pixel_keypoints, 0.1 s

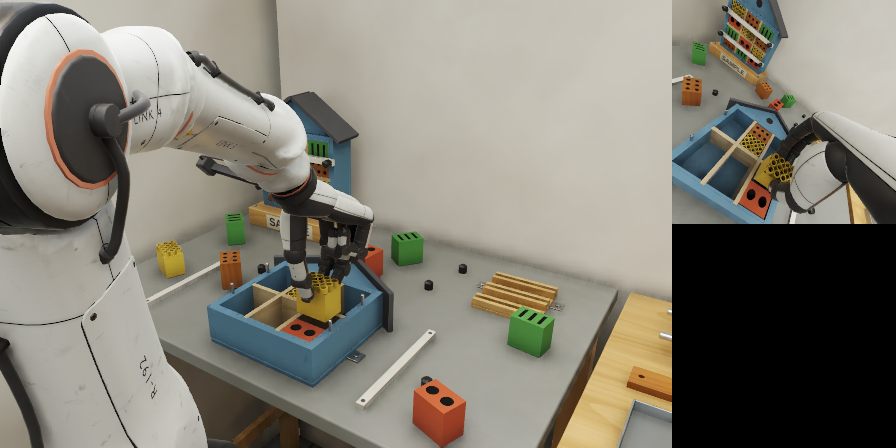R -26 88 889, 1 92 39, 56 -33 76, 35, tips 22 37 176, 33 94 177, 9 93 178, -14 61 79, -31 60 73. Base. Camera 1384, -2 -92 -39

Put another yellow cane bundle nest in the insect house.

R480480501475596508489579496t501514496i499494498m499492497r500500500l501500500 B500500500
